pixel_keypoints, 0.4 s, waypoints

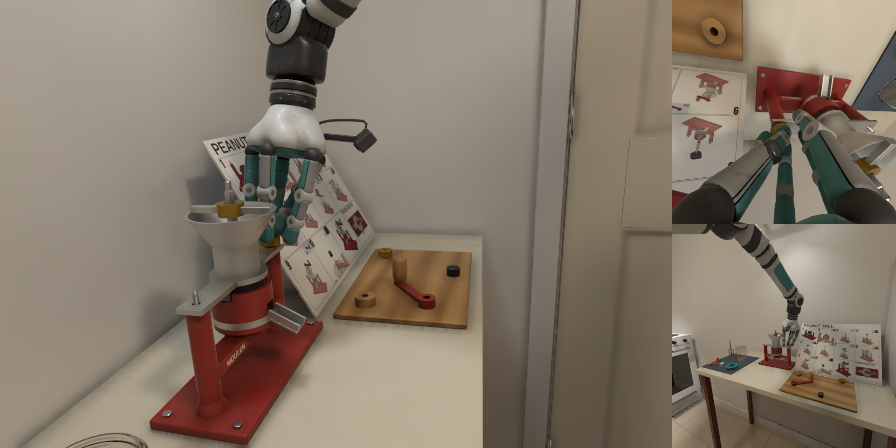R -73 0 617, -11 99 7, -86 -6 -51, 24, tips 0 0 147, 25 -3 155, 16 23 156, -17 27 157, -27 -3 156. Base. Camera 320, -6 -96 -27

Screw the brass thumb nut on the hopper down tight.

R433352514443490529419489476t500533476i500500500m498498499r504495499l502501500 B501500501
